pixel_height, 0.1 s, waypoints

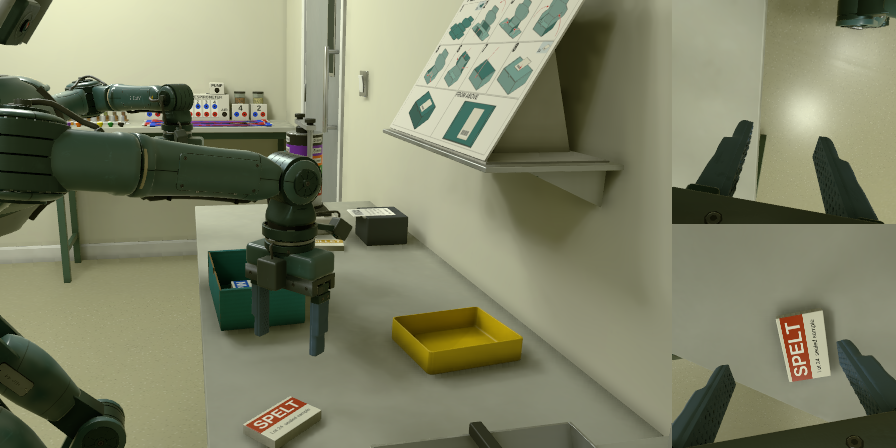R -55 352 758, -1 100 0, 81 1 -58, 83. L -354 301 1418, 0 100 0, -100 0 -9, 50. Base. Camera 464, 1 26 97, 100 -2 0

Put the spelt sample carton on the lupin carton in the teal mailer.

R293338112500505499500 L179189163 B501500500
